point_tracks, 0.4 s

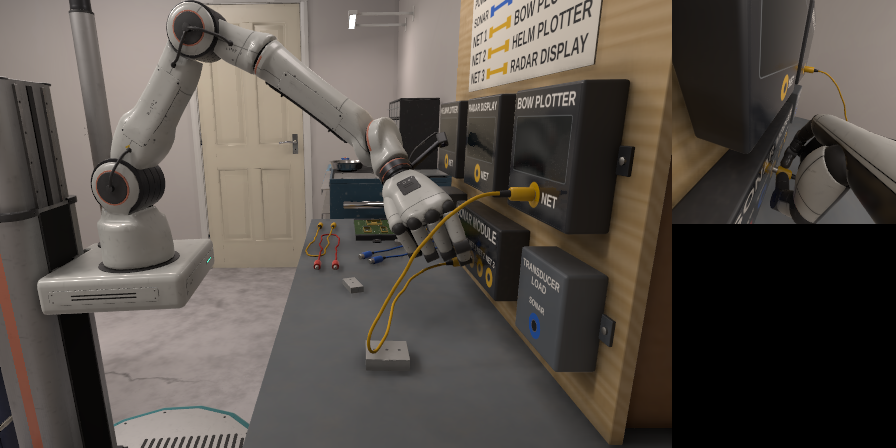R 219 71 746, 47 88 11, -3 13 -99, 1, tips 25 49 154, 27 79 157, 9 64 89, -15 61 79, -31 59 72. Base. Camera 1175, -1 -97 -23
0: (430.1, 203.1, 0.733)
1: (459.2, 262.6, 0.756)
2: (462.3, 265.4, 0.735)
3: (0.025, 0.049, 0.154)
4: (0.027, 0.079, 0.157)
5: (0.009, 0.064, 0.089)
6: (-0.015, 0.061, 0.079)
7: (-0.031, 0.059, 0.072)
base: (0.000, 0.000, 0.000)

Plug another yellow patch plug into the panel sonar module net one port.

0: (430.3, 202.2, 0.734)
1: (462.6, 260.8, 0.753)
2: (465.2, 263.4, 0.734)
3: (0.028, 0.069, 0.145)
4: (0.030, 0.062, 0.147)
5: (0.009, 0.063, 0.089)
6: (-0.015, 0.061, 0.080)
7: (-0.030, 0.059, 0.072)
